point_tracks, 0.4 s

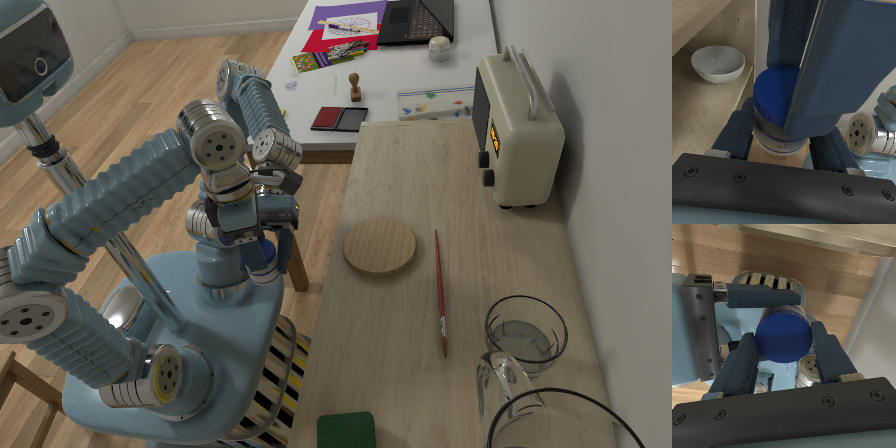R -130 40 722, 13 69 71, 18 69 -70, 55. L -123 71 757, -6 93 -35, -98 1 19, 54. Camera 1439, -14 -69 -71
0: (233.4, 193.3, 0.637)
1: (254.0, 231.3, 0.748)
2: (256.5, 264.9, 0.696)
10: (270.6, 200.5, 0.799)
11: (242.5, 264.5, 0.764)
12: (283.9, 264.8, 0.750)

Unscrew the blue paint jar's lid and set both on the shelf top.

0: (232.2, 189.7, 0.631)
1: (253.3, 230.7, 0.740)
2: (255.2, 259.9, 0.694)
10: (270.6, 200.4, 0.799)
11: (245.1, 264.4, 0.763)
12: (281.2, 264.6, 0.751)
